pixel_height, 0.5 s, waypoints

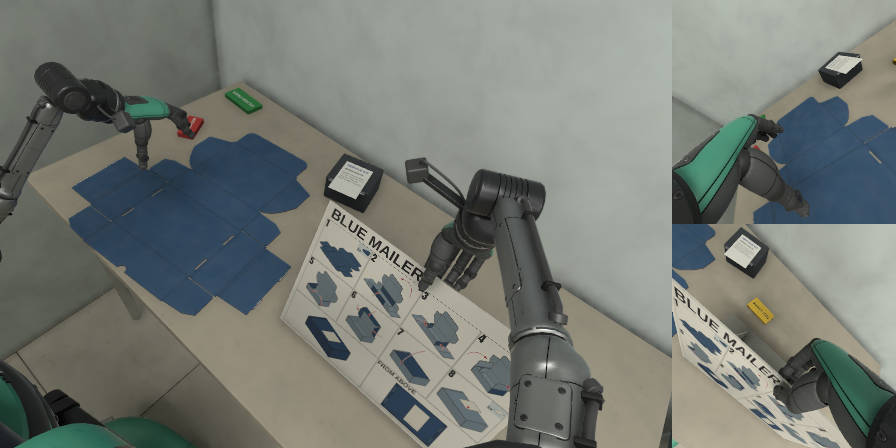R 206 509 327, -27 91 -32, 46 41 78, 0, tips 15 38 124, 20 52 126, 4 50 124, -13 47 122, -28 49 109. L -274 559 632, 10 99 8, -57 13 -81, 96, tips 15 12 123, 21 -106 124, 4 -106 125, -13 -107 122, -28 -104 102. Base. Camera 775, 10 76 64, 99 -13 0

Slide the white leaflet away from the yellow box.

R501334267499500500500t502515495i500490495m500498499r501498498l500500500 L165146216 B500500500
